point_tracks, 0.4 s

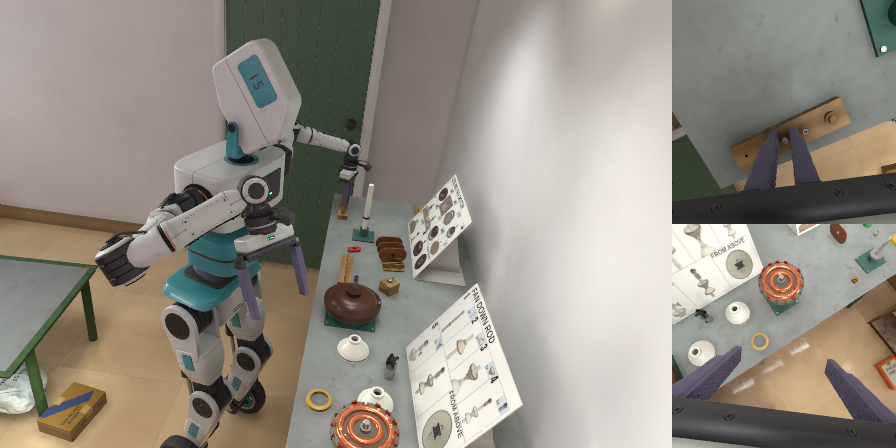R -125 174 1118, 20 96 22, -71 29 -64, 128. L 41 -97 2234, -11 87 48, -34 42 -84, 18. Base. Camera 1024, 11 -87 -48
0: (267.0, 250.0, 1.093)
1: (303.9, 288.2, 1.166)
2: (252.1, 313.9, 1.071)
10: (347.6, 176.8, 2.176)
11: (342.8, 202.9, 2.218)
12: (345.6, 199.7, 2.250)
base: (0.000, 0.000, 0.000)

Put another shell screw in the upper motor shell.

0: (267.0, 249.9, 1.092)
1: (303.9, 288.1, 1.165)
2: (252.1, 313.8, 1.071)
10: (347.6, 176.8, 2.176)
11: (343.5, 202.1, 2.225)
12: (344.9, 200.4, 2.242)
